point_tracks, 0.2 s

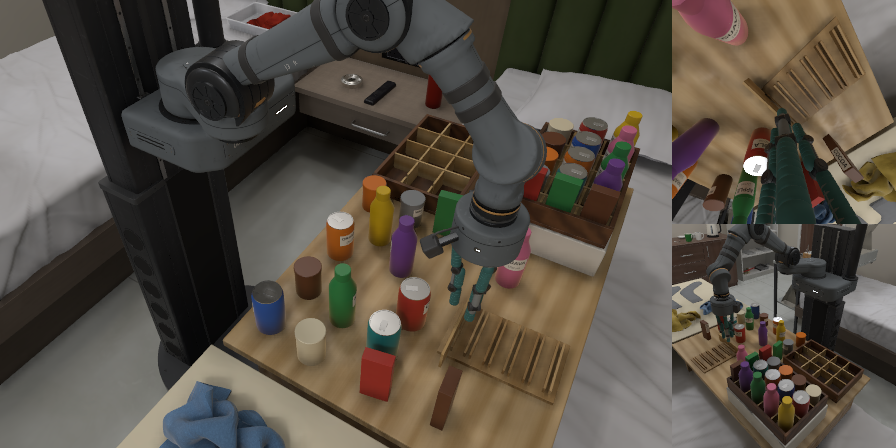R 214 128 860, -1 73 68, 87 34 -35, 27. Base. Camera 1562, 0 -73 -69
0: (481.0, 250.4, 0.777)
1: (452.8, 296.0, 0.868)
2: (480.7, 307.4, 0.851)
base: (0.000, 0.000, 0.000)

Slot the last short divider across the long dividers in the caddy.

0: (476.6, 261.4, 0.794)
1: (450.0, 305.1, 0.885)
2: (477.3, 316.3, 0.868)
